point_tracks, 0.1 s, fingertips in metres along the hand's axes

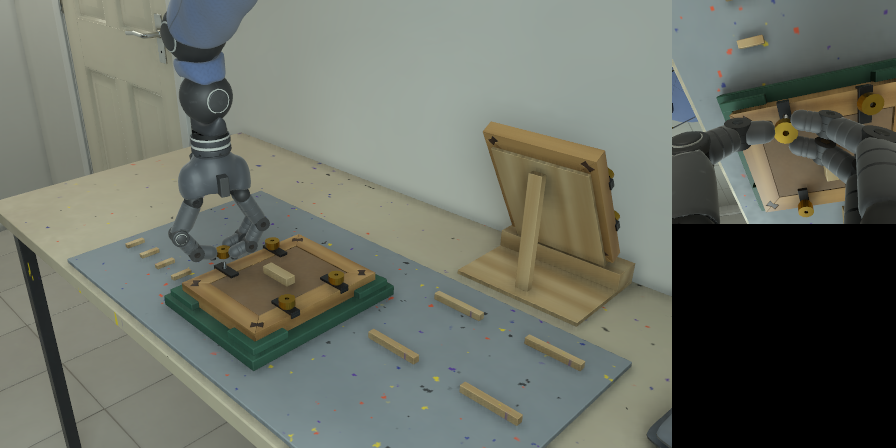R -185 50 1105, 2 90 44, 88 -22 41, 14, tips 0 -20 159, 15 16 159, -15 17 160. Base. Camera 614, -1 -90 -44
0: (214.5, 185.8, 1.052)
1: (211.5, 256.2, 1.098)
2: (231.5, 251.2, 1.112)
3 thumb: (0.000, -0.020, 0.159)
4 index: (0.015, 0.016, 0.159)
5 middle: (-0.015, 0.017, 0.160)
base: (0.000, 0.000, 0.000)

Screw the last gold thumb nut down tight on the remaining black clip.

0: (214.7, 187.8, 1.056)
1: (215.7, 256.9, 1.105)
2: (227.5, 253.7, 1.114)
3 thumb: (0.000, -0.017, 0.157)
4 index: (0.015, 0.013, 0.158)
5 middle: (-0.015, 0.013, 0.158)
